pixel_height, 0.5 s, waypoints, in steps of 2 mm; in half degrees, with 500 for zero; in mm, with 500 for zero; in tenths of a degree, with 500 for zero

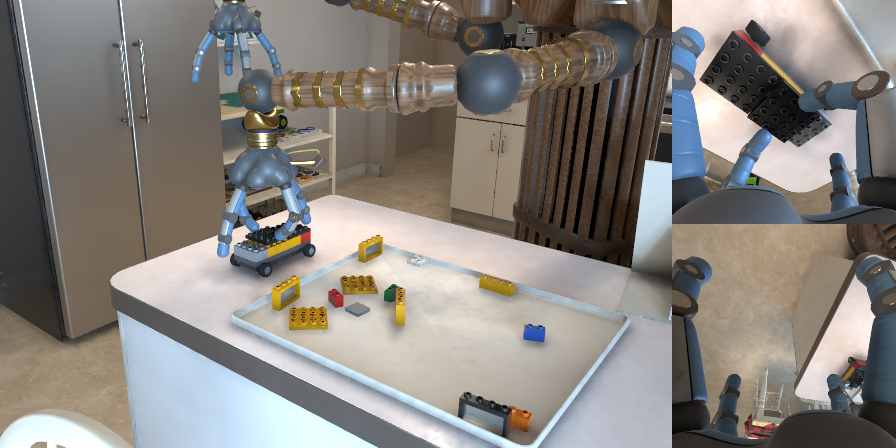R -256 207 1683, 0 100 0, 37 0 -93, 195, tips 0 -110 179, 109 0 179, 0 109 179, -109 0 179. L -135 458 1185, 2 100 -1, 77 -3 -64, 53, tips 0 36 167, 116 0 177, 0 -36 167, -115 0 177. Base. Camera 1439, 0 35 94, 100 -1 0

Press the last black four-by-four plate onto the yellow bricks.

Rr500500500 L266233489500500500485t500496499i500500500m500505498r500500500 B499500500
